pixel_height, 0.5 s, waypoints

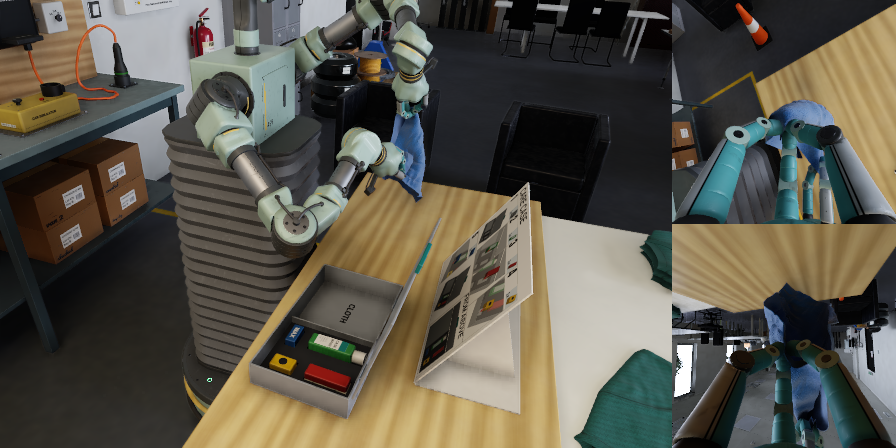R 200 543 1228, 53 53 67, -51 -44 74, 0, tips 0 -6 148, 8 6 149, -6 3 148. L 221 405 1317, 14 80 58, 96 3 -26, 0, tips 0 8 147, 6 -6 145, -8 4 145. Base. Camera 737, 2 51 86, 100 -4 0

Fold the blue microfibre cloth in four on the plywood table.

R374160244459506547550t500532476i460475460m537479462 L386121302446573542541t500469477i468522470m535512469 B500499500
